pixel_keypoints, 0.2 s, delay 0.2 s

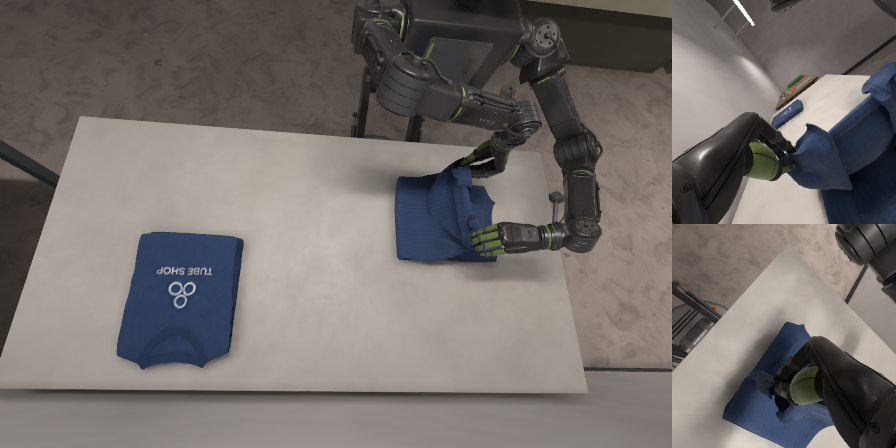R 379 -175 901, -59 24 77, 81 20 55, 0, tips 12 35 125, 20 48 125, 4 51 125, -13 48 122, -28 49 109. L 376 39 832, -60 24 76, 80 20 57, 3, tips 15 -34 126, 25 -51 126, 4 -53 127, -13 -48 122, -28 -49 109. Base. Camera 1740, 10 -31 -95

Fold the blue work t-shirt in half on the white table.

R674396556630417542633420543t506527489i499488495m500493497r500500500l500500500 L688514563642527545639526550t502472489i495514494m501510495r500500500l500500500 B500500500
